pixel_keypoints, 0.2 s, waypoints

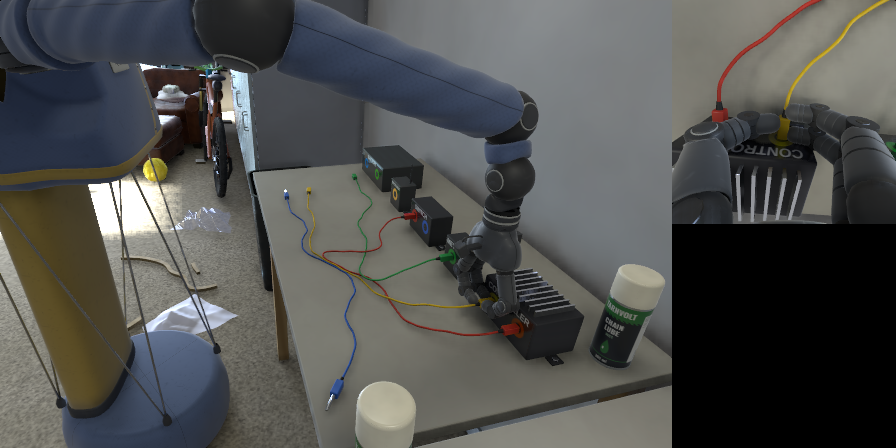R 279 156 846, -2 88 47, -31 -45 84, 5, tips 0 -15 158, 15 11 159, -15 14 159. Base. Camera 571, 1 -88 -47

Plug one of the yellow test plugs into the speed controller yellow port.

R654539500646624503640615497t500516489i500488493m500485492 B500500500
